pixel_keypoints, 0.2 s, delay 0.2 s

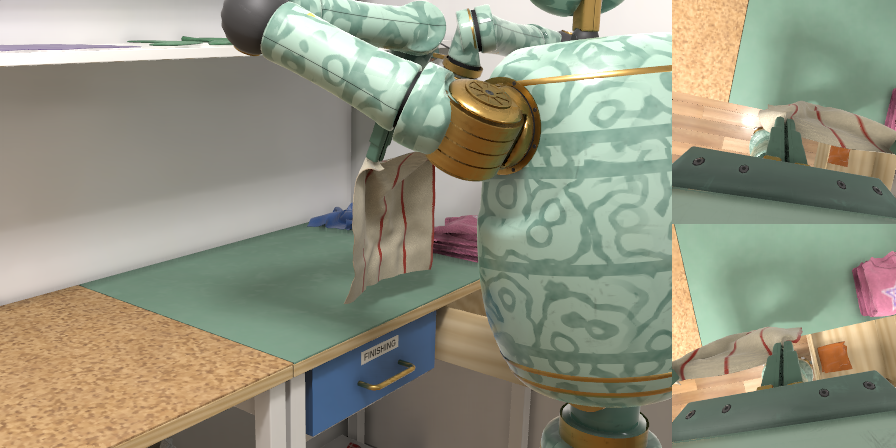R 176 -148 1451, -28 84 46, 65 -19 74, 2. L 66 -116 1321, -28 85 45, 65 -18 74, 2. Base. Camera 1312, 0 -97 -24

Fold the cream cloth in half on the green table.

R631286492611386482620384486 L572297490563405483553408480 B500500500
